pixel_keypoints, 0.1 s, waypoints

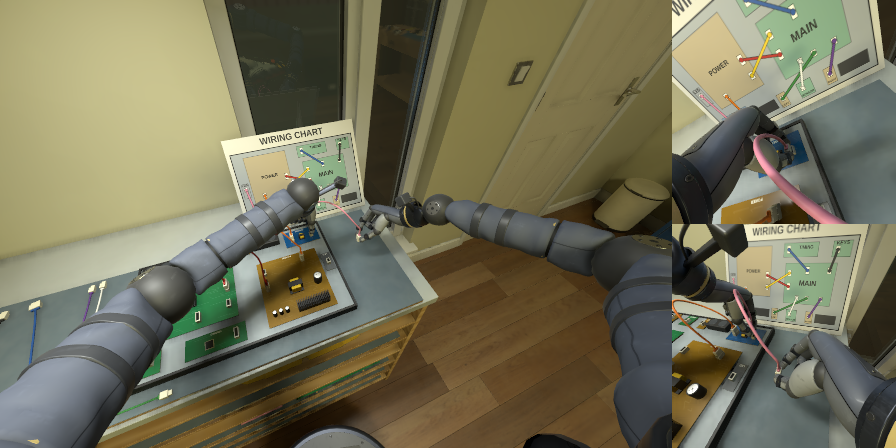R 71 31 716, -60 71 38, -37 -66 65, 1, tips 15 36 124, 16 60 126, 6 45 66, -10 42 59, -22 40 54. L -77 9 764, 16 71 69, 46 56 -69, 2, tips 13 -34 124, 16 -57 126, 7 -45 63, -10 -43 56, -22 -42 50. Base. Camera 626, 0 -70 -71

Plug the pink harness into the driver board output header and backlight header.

R553469499525517504523512496t500506498i501494498m500500500r500500500l500500500 L464456501475503508473500500t503488496i502512495m500500500r500500501l500500500 B500500500
